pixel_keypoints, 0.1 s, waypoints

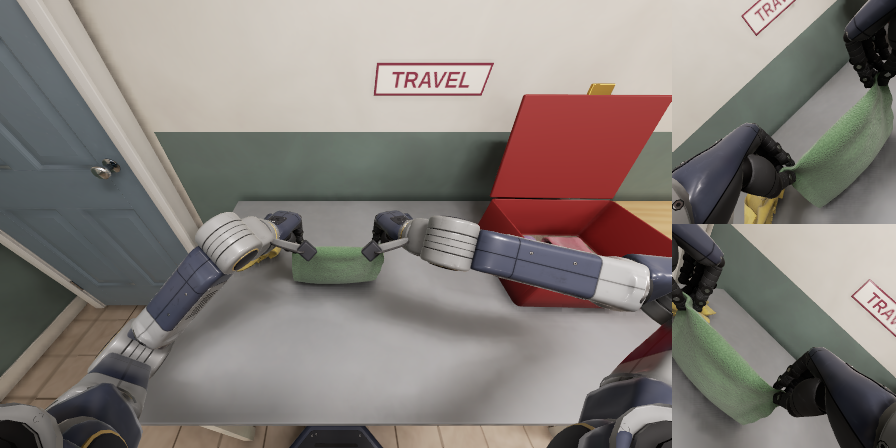R 108 50 549, -6 55 83, -23 -82 52, 0, tips 16 39 125, 23 53 127, 3 52 126, -12 47 122, -27 49 110. L -97 51 550, 6 55 83, -23 82 -53, 0, tips 16 -36 125, 22 -51 126, 3 -48 126, -13 -47 122, -28 -49 109. Base. Head 0 42. Camera 1404, 0 -74 -67

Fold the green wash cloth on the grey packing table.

R557502487545546490542536490t503531485i497480491m502492496r500500500l500501500 L446502487458547490461536490t503469486i497519492m502508496r500501500l500500500 B500500500 E503500
